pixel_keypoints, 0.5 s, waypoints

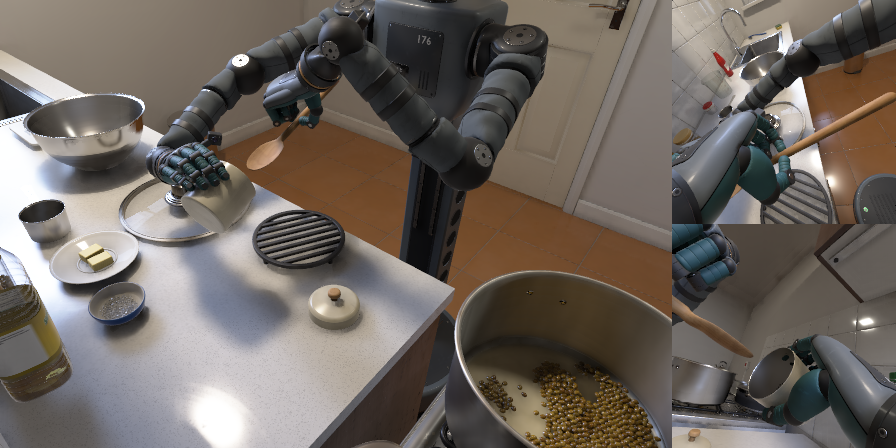R -174 -49 714, 68 65 -34, 6 -51 -86, 74, tips 16 3 125, 21 91 126, 4 92 126, -13 93 121, -27 89 109. L -69 -176 829, 6 61 79, 90 30 -30, 0, tips 18 -36 105, 19 -55 107, 6 -45 63, -10 -43 56, -22 -42 51. Camera 1418, 2 -80 -59

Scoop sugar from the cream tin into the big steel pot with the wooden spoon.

R343379501390467492384423511t500532496i499483499m500491500r500495500 L451268506466356505456352506t503481490i505520485m500500500r500500500l500500500
